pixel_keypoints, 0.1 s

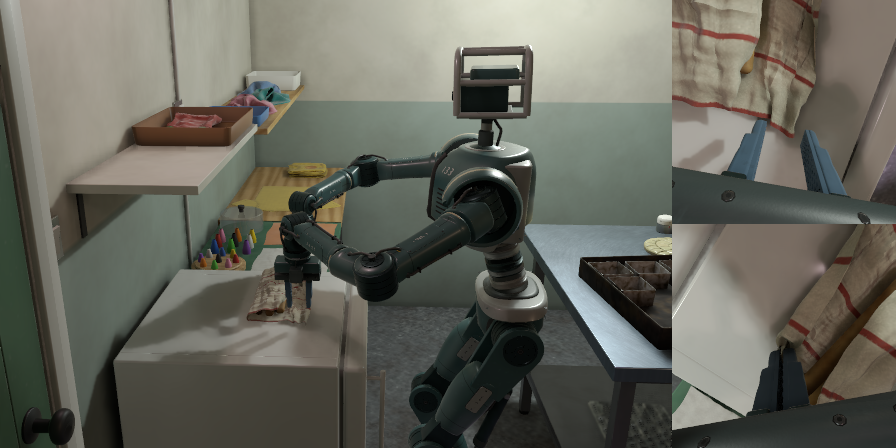R -93 141 1864, 0 95 32, -63 24 -73, 2. L -92 197 1655, 1 92 39, 100 2 -7, 36. Base. Camera 773, 0 -95 -32

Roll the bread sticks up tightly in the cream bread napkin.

R467511503472569504464572502 L462552501475616500453615500 B500500500
